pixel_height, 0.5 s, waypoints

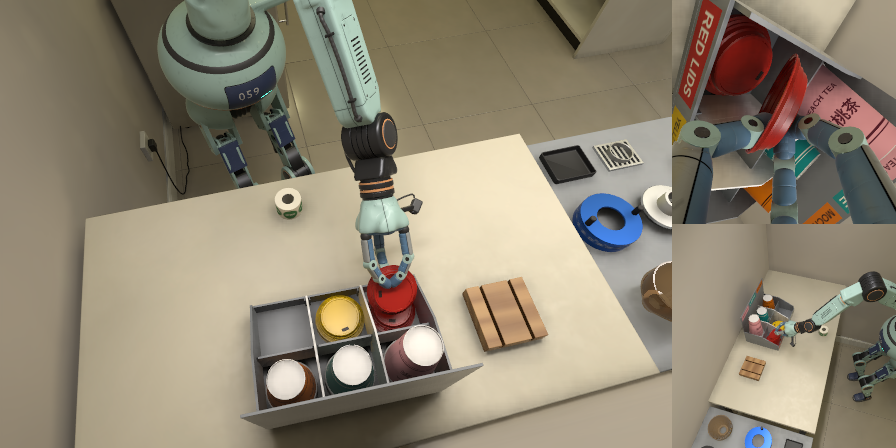R 98 705 277, 15 62 -77, 11 -78 -61, 3, tips 0 -15 145, 7 3 146, -5 3 146. Base. Camera 823, 0 88 48, 100 0 0

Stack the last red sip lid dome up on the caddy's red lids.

R390299089500500500497t500502499i497498498m504498498 B500500500
